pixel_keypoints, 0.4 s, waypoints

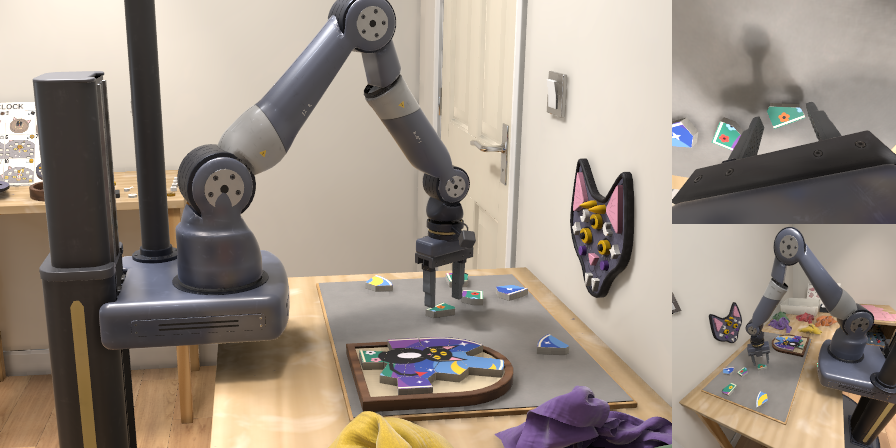R 207 139 1631, 1 97 26, -78 17 -60, 63. Base. Camera 611, -1 -97 -26

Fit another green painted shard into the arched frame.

R606530502 B500500500
